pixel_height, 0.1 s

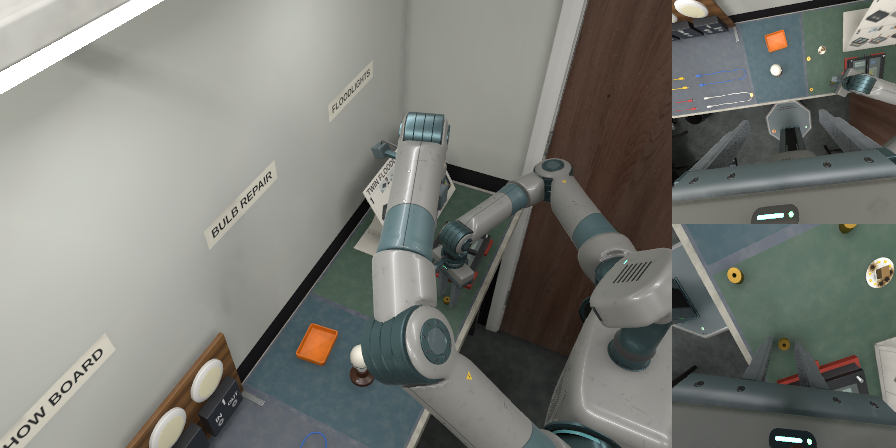R 256 1308 986, 0 100 0, -51 0 86, 40. L 112 781 717, 0 100 0, 49 0 87, 128. Base. Camera 1329, -4 71 71, 100 6 0

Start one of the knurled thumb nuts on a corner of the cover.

R446298015500500500500 L416244548500500500500 B500500500
